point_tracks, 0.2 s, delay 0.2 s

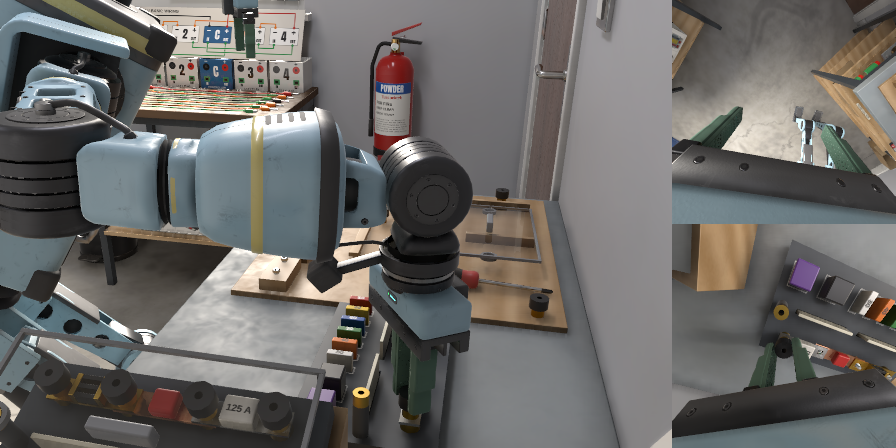R 72 160 622, 0 92 38, -35 -36 87, 23. L -209 -403 1490, 0 92 39, 32 37 -87, 110. Base. Camera 1255, 0 -92 -39
0: (416.5, 278.0, 0.576)
1: (420.8, 402.8, 0.603)
2: (400.7, 377.1, 0.640)
10: (241.2, -7.4, 1.443)
11: (250.0, 51.8, 1.433)
12: (238.8, 44.2, 1.547)
base: (0.000, 0.000, 0.000)

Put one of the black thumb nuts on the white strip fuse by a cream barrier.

0: (417.3, 278.0, 0.577)
1: (438.9, 397.8, 0.610)
2: (384.8, 380.3, 0.635)
10: (241.3, -7.3, 1.443)
11: (250.1, 51.8, 1.433)
12: (238.9, 44.3, 1.547)
